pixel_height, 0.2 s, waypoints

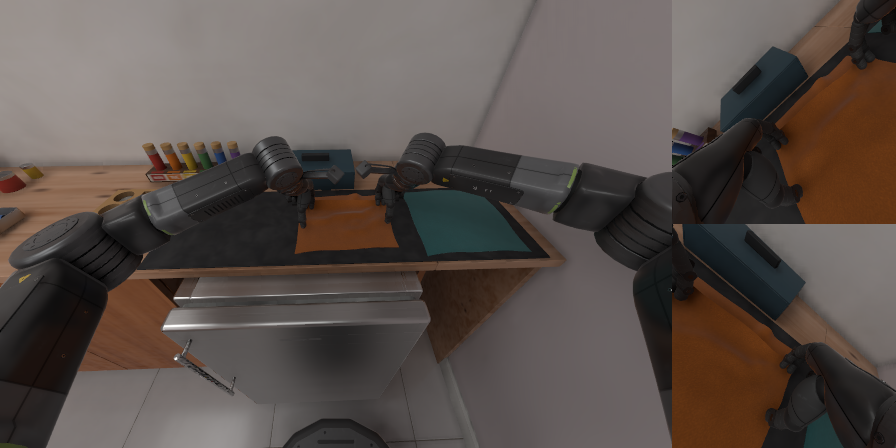R 133 393 478, 0 100 -4, -8 4 100, 63, tips 15 8 124, 24 86 125, 6 86 126, -10 40 66, -21 39 60. L -80 391 458, -1 100 -3, -8 -3 -100, 63, tips 15 -8 124, 24 -85 125, 6 -86 125, -10 -40 66, -22 -39 60. Base. Head 0 36. Camera 414, 0 68 73, 100 0 0

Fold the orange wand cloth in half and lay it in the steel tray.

R383209020502500500502t500500500m499503500r500500500l500500500 L305213023502500500499t500500500i500500500r500500500l500500500 B500500500 E501500
